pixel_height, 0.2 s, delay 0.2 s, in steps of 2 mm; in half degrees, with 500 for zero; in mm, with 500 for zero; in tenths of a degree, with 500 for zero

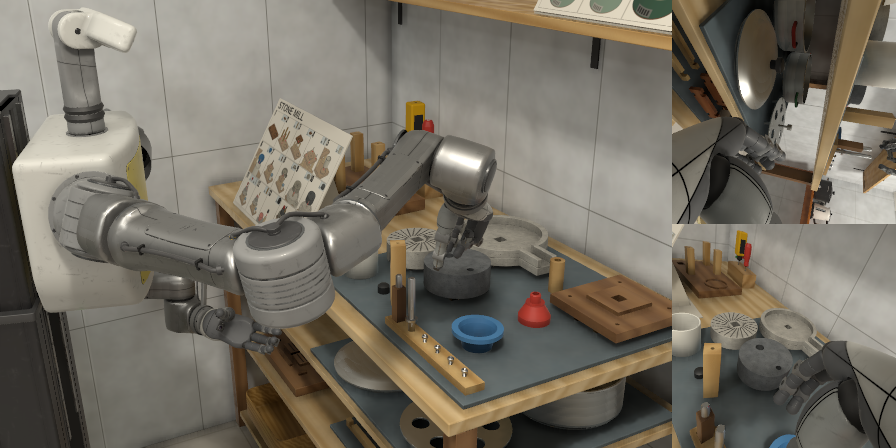R 164 537 1183, -26 95 16, 55 1 84, 45, tips 14 20 134, 26 82 136, 7 81 135, -11 43 71. L -202 771 1392, 33 -49 -80, -85 -53 -2, 104, tips 9 10 133, 25 -112 135, 6 -113 135, -11 -113 131. Base. Camera 1520, -1 37 93, 100 3 0

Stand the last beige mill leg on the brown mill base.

R420230493502466501501t500500500r500500500 L247322374500500500500t500500500i500500500m500500500 B500500500
